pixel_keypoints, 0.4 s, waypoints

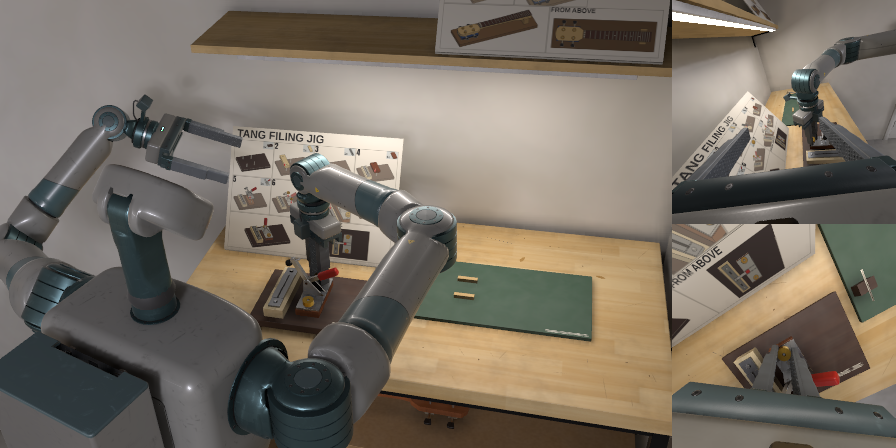R -37 114 1751, 5 83 55, 58 42 -70, 22. L -228 -140 1703, 96 28 9, -11 62 -78, 128. Base. Camera 1114, -6 -83 -55

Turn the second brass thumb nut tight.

R479507500483567500483581500 L340377500386431500401374500 B500500500
